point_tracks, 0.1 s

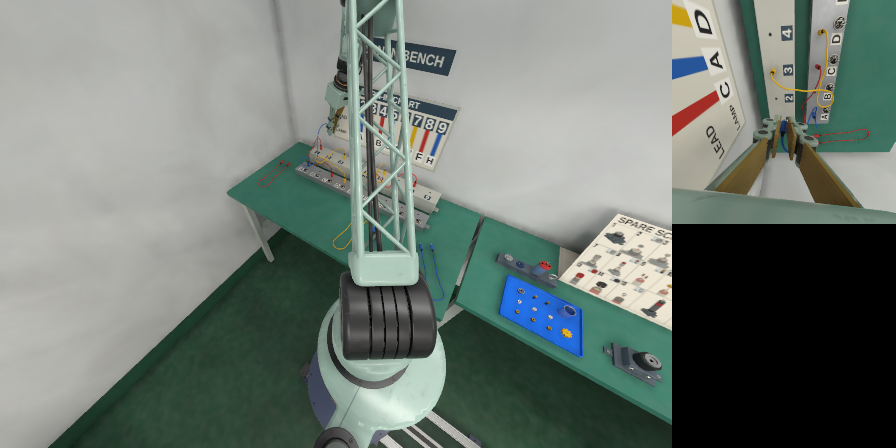R -23 -497 1175, -23 43 88, -71 55 -45, 12. Base. Camera 1648, 0 -63 -78
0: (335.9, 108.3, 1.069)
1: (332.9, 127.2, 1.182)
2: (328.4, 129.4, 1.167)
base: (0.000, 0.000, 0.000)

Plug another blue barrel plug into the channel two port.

0: (340.9, 109.7, 1.084)
1: (334.6, 127.0, 1.195)
2: (332.1, 128.4, 1.185)
